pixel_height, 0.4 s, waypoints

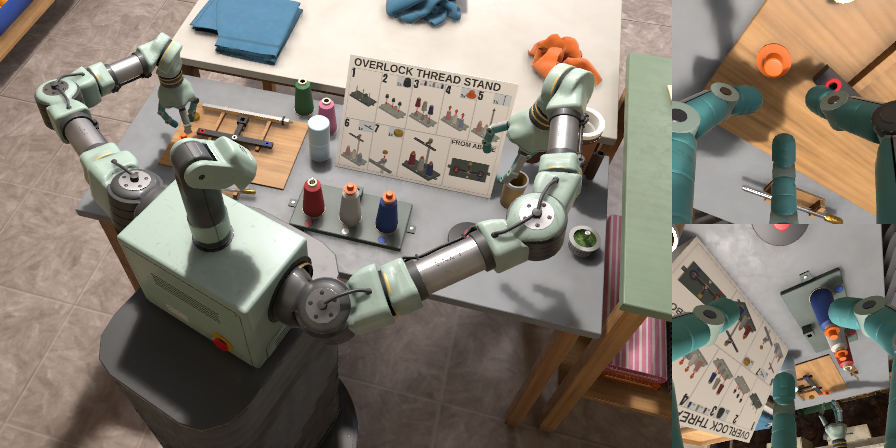R 345 1017 898, -27 96 12, -92 -22 -33, 67, tips 0 -41 147, 36 21 147, -36 21 147. L -421 1241 1240, 0 100 0, 56 0 83, 34, tips 0 25 147, 22 -13 146, -22 -13 146. Base. Camera 1321, -1 81 59, 100 1 0

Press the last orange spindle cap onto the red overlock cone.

R503160305500500500500t500500500i500500500m500500500 L178123064500497500501t500500500i501500500m499499500 B500500500
